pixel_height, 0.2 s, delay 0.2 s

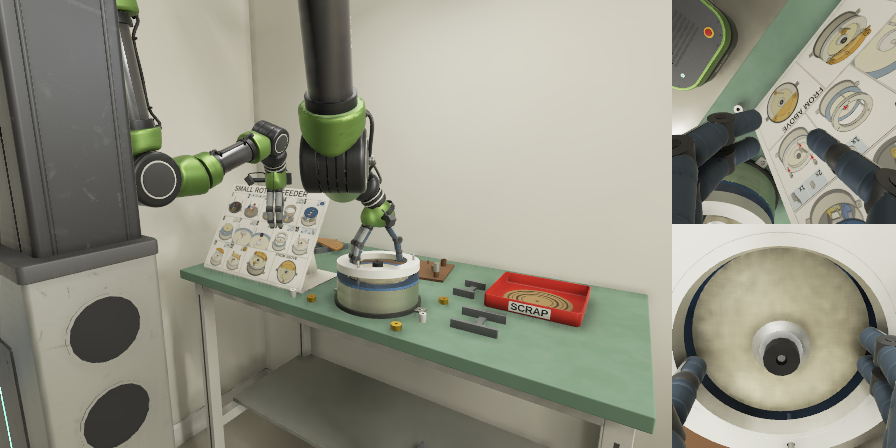R 102 297 985, -1 100 -1, -92 -1 -40, 115, tips 0 -69 147, 12 64 149, -12 64 149. L -164 216 1093, 0 100 0, 3 0 100, 34, tips 0 26 145, 12 -25 147, -12 -25 147. Base. Camera 409, 0 20 98, 100 1 0

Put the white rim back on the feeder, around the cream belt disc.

R376265094500500500511t500461475i500533484m500532484 L277220193500500500499t500500500i500500500m500499500 B500500500
